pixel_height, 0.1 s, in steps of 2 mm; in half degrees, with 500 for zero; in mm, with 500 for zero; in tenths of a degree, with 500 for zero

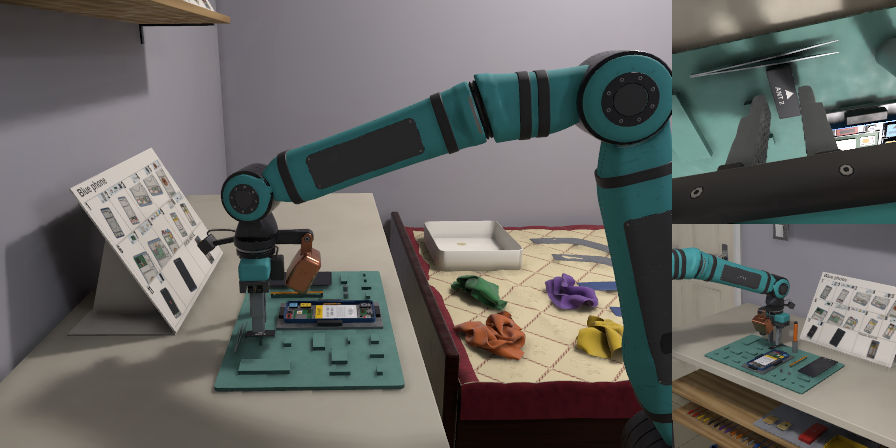R -135 438 900, 0 100 -1, -4 1 100, 25. Base. Camera 1274, 0 29 96, 100 1 0

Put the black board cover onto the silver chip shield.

R259326412500500500500 B500500500
